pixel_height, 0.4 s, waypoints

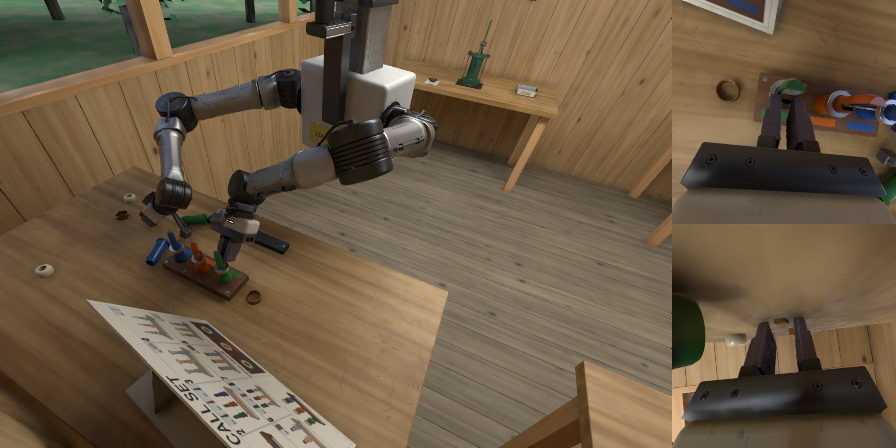R -521 669 731, -66 72 23, -33 0 -95, 24. L -232 594 525, -28 77 -58, -90 0 44, 11. Base. Camera 692, 4 67 74, 100 -6 0

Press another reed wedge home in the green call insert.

R151216023 L226255092500500500510 B500500500
